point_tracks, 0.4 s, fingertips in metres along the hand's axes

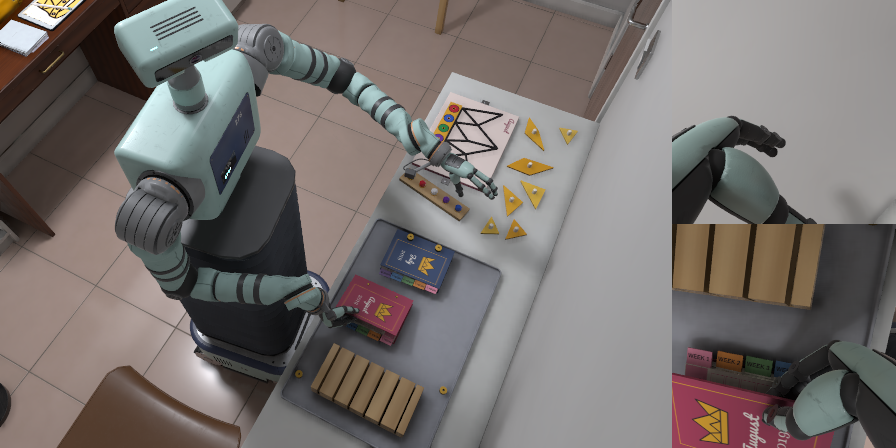R 46 222 1462, 88 -6 47, -29 72 63, 1, tips 12 32 104, 20 46 105, 6 46 106. L 342 -74 1431, 54 71 45, -59 -5 80, 81, tips 13 10 103, 20 -89 104, 6 -90 105. Base. Camera 1438, -2 -50 -87
0: (310.1, 318.7, 1.405)
1: (354.7, 309.5, 1.455)
2: (352.1, 314.8, 1.469)
3 thumb: (0.012, 0.032, 0.104)
4 index: (0.020, 0.046, 0.105)
5 middle: (0.006, 0.046, 0.106)
10: (452.8, 155.4, 1.378)
11: (459.3, 192.6, 1.472)
12: (491.8, 193.1, 1.391)
13 thumb: (0.013, 0.010, 0.103)
14 index: (0.020, -0.089, 0.104)
15 middle: (0.006, -0.090, 0.105)
base: (0.000, 0.000, 0.000)

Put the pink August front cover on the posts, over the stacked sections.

0: (305.7, 317.6, 1.390)
1: (348.9, 310.2, 1.452)
2: (342.3, 319.6, 1.472)
3 thumb: (0.012, 0.025, 0.104)
4 index: (0.020, 0.055, 0.105)
5 middle: (0.006, 0.053, 0.106)
10: (453.0, 155.4, 1.378)
11: (459.5, 192.6, 1.472)
12: (491.9, 193.1, 1.391)
